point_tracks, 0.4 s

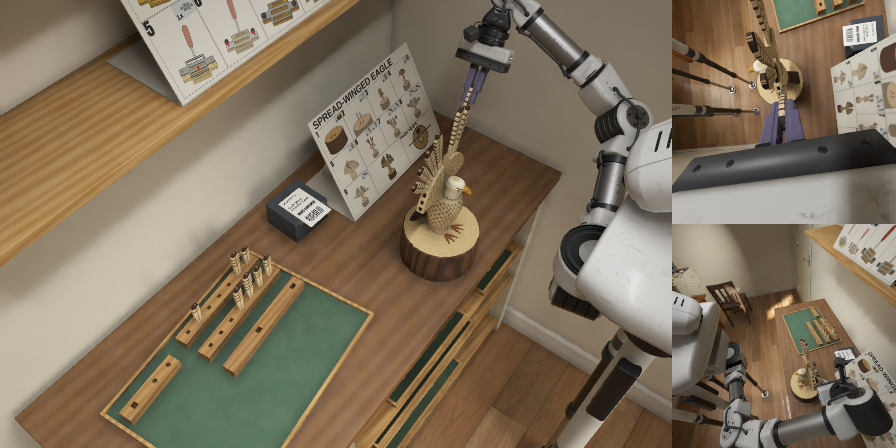R 293 -279 1457, -28 89 37, -83 -42 37, 6. Base. Camera 2209, -1 -63 -78
0: (488.0, 42.6, 1.413)
1: (473.5, 98.4, 1.452)
2: (462.8, 94.4, 1.462)
base: (0.000, 0.000, 0.000)

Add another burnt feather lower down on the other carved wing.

0: (483.6, 48.4, 1.419)
1: (467.7, 103.4, 1.459)
2: (459.5, 100.2, 1.467)
